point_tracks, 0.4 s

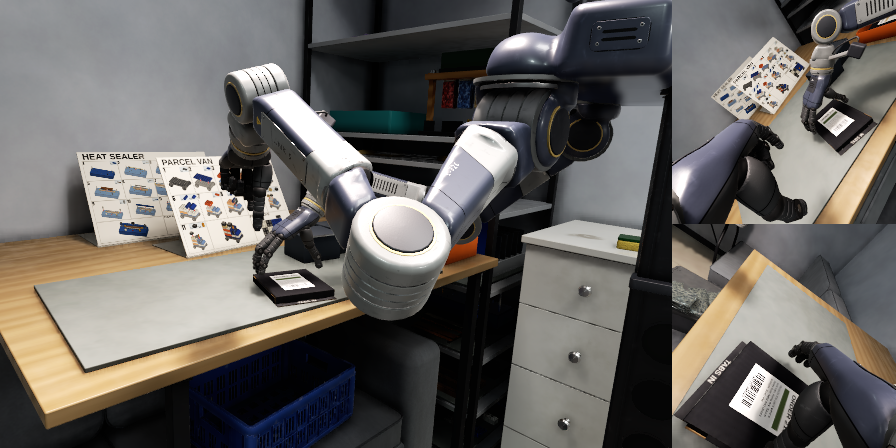R -100 99 1021, -5 98 20, -87 5 -49, 96, tips 15 -22 118, 21 117 117, 4 117 119, -13 117 115, -28 113 96. L -138 -19 777, -9 93 36, 28 37 -89, 50, tips 15 -2 124, 15 -91 125, 6 -43 74, -10 -40 66, -21 -39 59. Base. Camera 363, 4 -98 -20
0: (291.4, 214.5, 0.998)
1: (313.1, 265.1, 1.050)
2: (265.1, 270.4, 0.993)
3: (0.015, -0.022, 0.118)
4: (0.021, 0.117, 0.117)
5: (0.004, 0.117, 0.119)
6: (-0.013, 0.117, 0.115)
7: (-0.028, 0.113, 0.096)
10: (255.2, 141.0, 0.734)
11: (255.8, 219.1, 0.746)
12: (250.8, 204.7, 0.808)
13: (0.015, -0.002, 0.124)
14: (0.015, -0.091, 0.125)
15: (0.006, -0.043, 0.074)
16: (-0.010, -0.040, 0.066)
17: (-0.021, -0.039, 0.059)
base: (0.000, 0.000, 0.000)

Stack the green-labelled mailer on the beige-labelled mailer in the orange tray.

0: (292.2, 216.3, 0.999)
1: (314.2, 266.8, 1.050)
2: (265.8, 272.0, 0.995)
3: (0.015, -0.036, 0.106)
4: (0.021, 0.130, 0.107)
5: (0.004, 0.130, 0.108)
6: (-0.012, 0.131, 0.104)
7: (-0.031, 0.125, 0.084)
10: (255.3, 141.0, 0.734)
11: (255.8, 219.1, 0.746)
12: (250.8, 204.7, 0.808)
